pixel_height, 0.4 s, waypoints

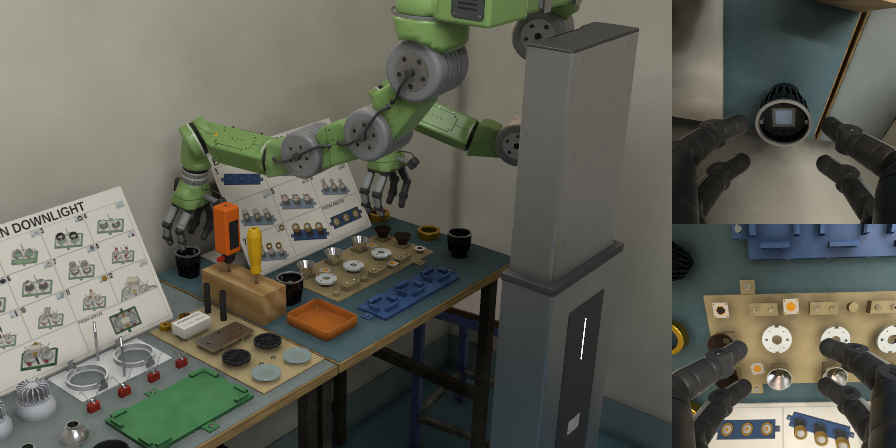R 118 844 2091, 0 100 0, -66 0 -75, 58, tips 18 -37 147, 18 37 147, -18 37 147, -18 -37 147. L -338 898 2025, -17 98 11, -53 0 -85, 58, tips 18 37 147, 18 -37 147, -18 -37 147, -18 37 147. Base. Camera 995, 0 39 92, 100 0 0

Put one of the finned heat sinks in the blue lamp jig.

R385204151500500500501t500500500i500500500m500500500r500500500 L188252056500500500501t500501500i500500500m500500500r500500500 B500500500
